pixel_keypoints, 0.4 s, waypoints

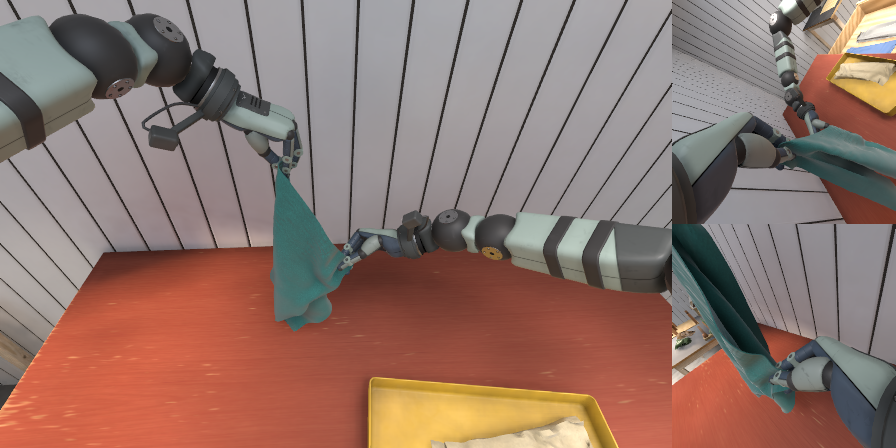R 11 73 588, -76 65 -6, -45 -45 77, 0, tips 14 37 105, 18 43 106, 3 37 105, -10 39 102. L -76 -80 473, 13 61 78, -99 11 8, 0, tips 11 -39 104, 18 -41 105, 3 -42 106, -11 -38 102. Base. Head -3 42. Camera 1540, 0 -74 -67

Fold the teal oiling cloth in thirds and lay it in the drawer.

R564482458519557478511544486t505542472i496473484m502489492r500501500 L417308508434425497447421505t508463474i497524486m501515491r500500500 B500500500 E499500
